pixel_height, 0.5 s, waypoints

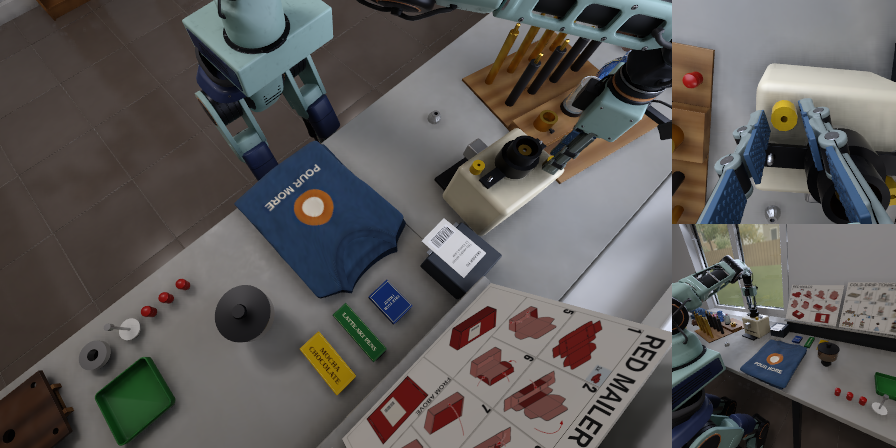R 420 574 357, 0 100 -1, -57 0 -82, 32. Base. Camera 759, -4 93 36, 100 4 0

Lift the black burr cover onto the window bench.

R553135256500500500540 B500500500
